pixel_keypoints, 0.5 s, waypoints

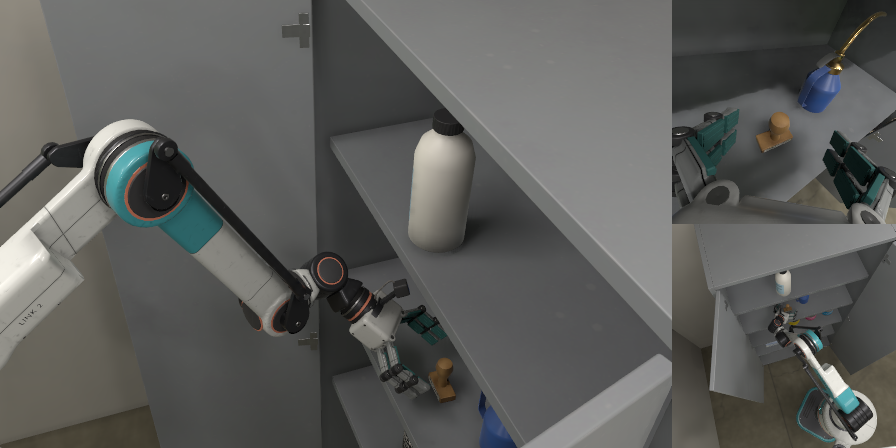R 169 249 1251, 76 63 13, -36 58 -73, 120. Camera 1050, 0 -78 -63

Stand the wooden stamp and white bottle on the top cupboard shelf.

R554649505614669505595755505
